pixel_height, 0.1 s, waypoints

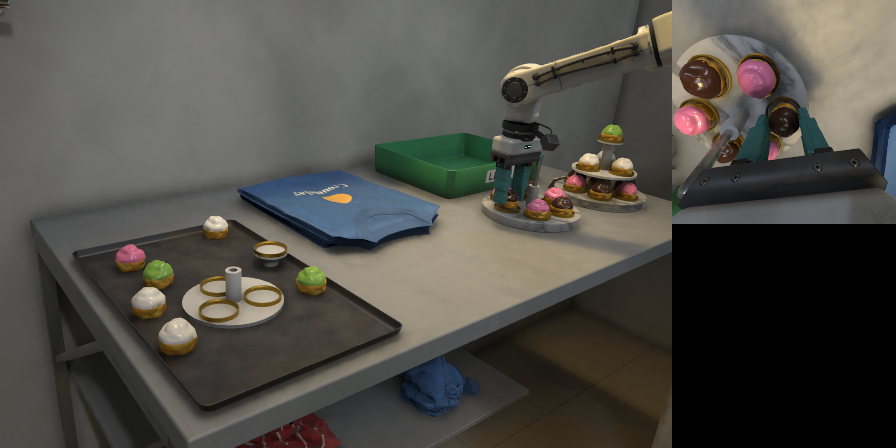R 372 360 1141, 0 100 0, -84 0 -55, 41. Base. Camera 410, 2 36 93, 100 -5 0

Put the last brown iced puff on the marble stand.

R508197044500499500510 B501499500
